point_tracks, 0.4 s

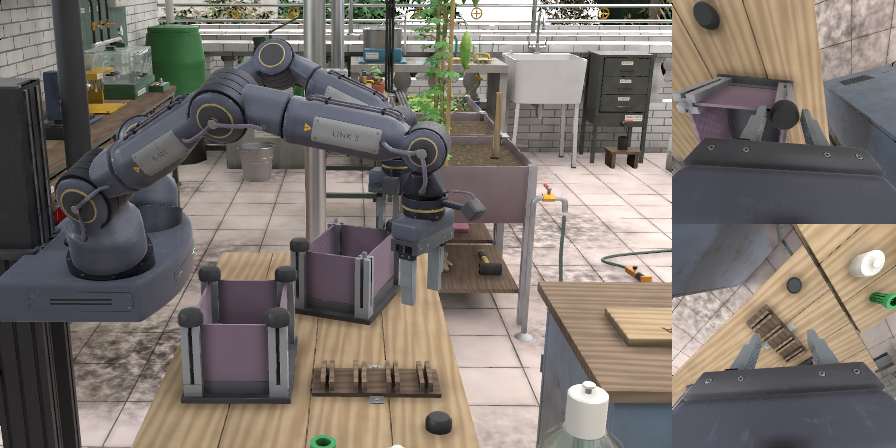R 132 101 1266, 0 96 29, -59 24 -77, 66. L 129 0 1797, 0 95 30, 93 11 -35, 49. Base. Camera 673, 0 -96 -29
0: (422.9, 213.7, 1.231)
1: (434.5, 280.3, 1.299)
2: (405.9, 296.8, 1.233)
10: (395.3, 169.8, 1.761)
11: (409.1, 224.9, 1.785)
12: (379.0, 221.4, 1.809)
base: (0.000, 0.000, 0.000)

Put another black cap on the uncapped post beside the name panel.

0: (422.9, 213.7, 1.231)
1: (434.4, 280.1, 1.299)
2: (405.9, 296.7, 1.233)
10: (395.3, 167.1, 1.760)
11: (410.4, 222.4, 1.782)
12: (377.9, 218.7, 1.808)
